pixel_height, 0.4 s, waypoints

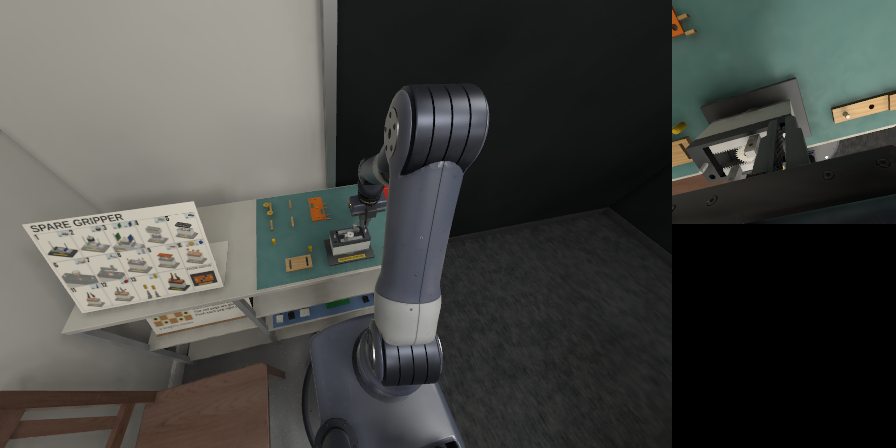R 104 610 485, 0 100 0, 98 0 22, 7. Base. Head -13 52. Camera 732, 1 79 62, 100 -1 0

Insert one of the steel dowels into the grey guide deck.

R363222120500500500493 B500500500
